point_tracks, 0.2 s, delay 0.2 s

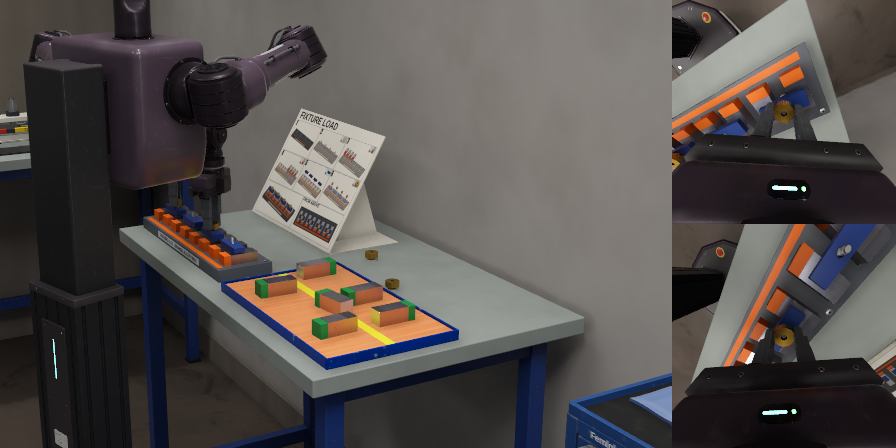R -284 -3 2436, 0 96 28, 40 -26 88, 27. L -397 -60 2631, 0 96 28, 6 -28 96, 27. Base. Camera 744, 0 -96 -28
0: (209.0, 170.6, 2.403)
1: (205.7, 224.3, 2.416)
2: (216.0, 219.0, 2.457)
10: (172.4, 151.4, 2.597)
11: (176.3, 196.5, 2.653)
12: (172.4, 201.4, 2.608)
base: (0.000, 0.000, 0.000)

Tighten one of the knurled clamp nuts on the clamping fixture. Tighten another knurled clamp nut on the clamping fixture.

0: (209.0, 171.0, 2.402)
1: (202.8, 222.7, 2.430)
2: (218.9, 221.5, 2.440)
10: (172.5, 151.5, 2.597)
11: (181.1, 197.9, 2.641)
12: (167.7, 200.1, 2.620)
